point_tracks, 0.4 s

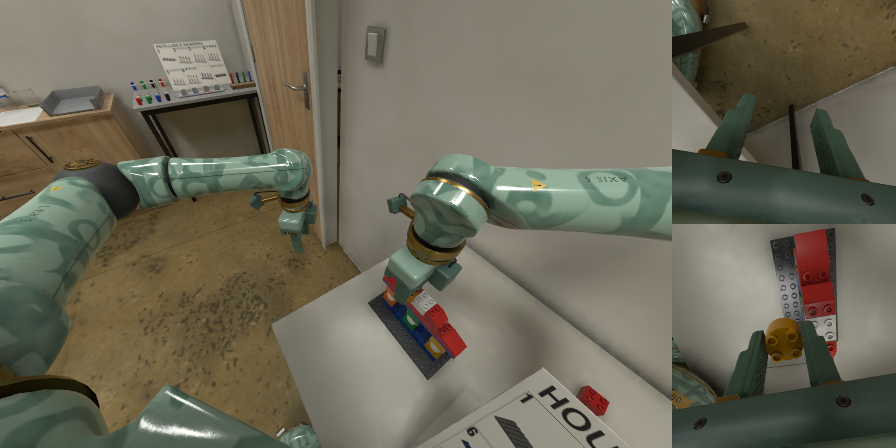R 128 116 395, -1 70 71, 80 -42 42, 30. L -90 39 587, 0 70 72, 17 -71 69, 52. Base. Camera 1301, 0 -70 -71
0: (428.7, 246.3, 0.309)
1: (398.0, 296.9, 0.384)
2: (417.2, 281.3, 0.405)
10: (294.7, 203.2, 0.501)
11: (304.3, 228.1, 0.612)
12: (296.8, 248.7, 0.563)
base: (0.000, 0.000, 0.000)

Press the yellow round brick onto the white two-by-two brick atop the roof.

0: (453.8, 249.0, 0.322)
1: (425.0, 292.9, 0.403)
2: (432.4, 287.3, 0.411)
10: (294.7, 203.2, 0.501)
11: (304.3, 228.1, 0.612)
12: (296.9, 248.7, 0.563)
